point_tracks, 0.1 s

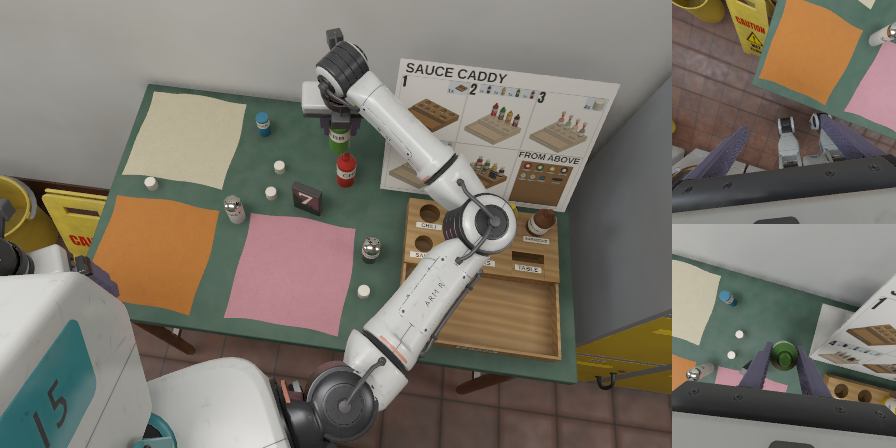R 8 -189 972, 0 14 99, 100 2 0, 41. L -438 132 815, -1 40 92, 93 -33 15, 128. Base. Camera 1838, 1 -40 -92
0: (340.0, 104.1, 0.853)
1: (323.6, 126.7, 0.972)
2: (354.7, 127.3, 0.972)
10: (28.8, 282.4, 0.705)
11: (114.3, 287.3, 0.827)
12: (23.4, 319.4, 0.804)
base: (0.000, 0.000, 0.000)

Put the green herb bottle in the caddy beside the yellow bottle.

0: (353.4, 123.8, 0.839)
1: (336.9, 143.9, 0.958)
2: (367.0, 146.3, 0.957)
10: (28.9, 282.6, 0.705)
11: (114.3, 287.4, 0.827)
12: (23.3, 319.5, 0.804)
